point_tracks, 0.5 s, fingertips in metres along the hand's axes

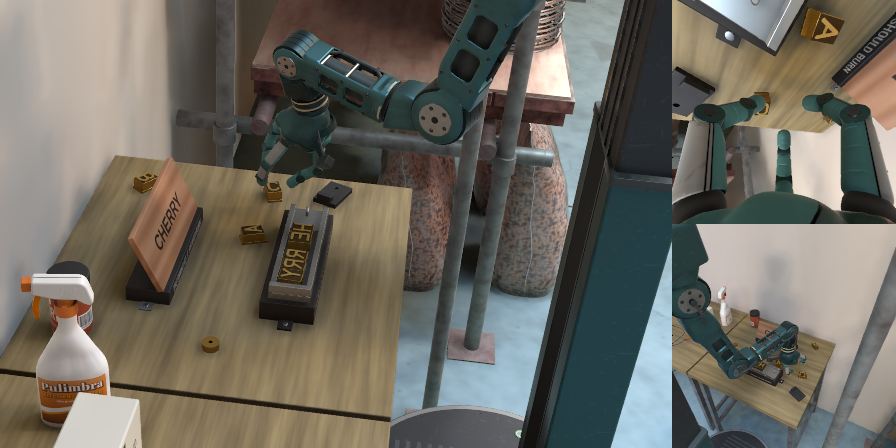R -107 -91 1846, -47 65 59, -88 -41 -25, 51, tips 0 -34 152, 29 17 152, -29 17 152. Camera 1791, 6 -83 -56
0: (305.1, 122.4, 1.775)
1: (292.1, 179.5, 1.855)
2: (255.9, 162.5, 1.838)
3 thumb: (0.000, -0.034, 0.152)
4 index: (0.029, 0.017, 0.152)
5 middle: (-0.029, 0.017, 0.152)

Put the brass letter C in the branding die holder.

0: (303.1, 110.9, 1.832)
1: (281.5, 176.2, 1.872)
2: (255.3, 150.4, 1.893)
5 middle: (-0.030, 0.017, 0.152)
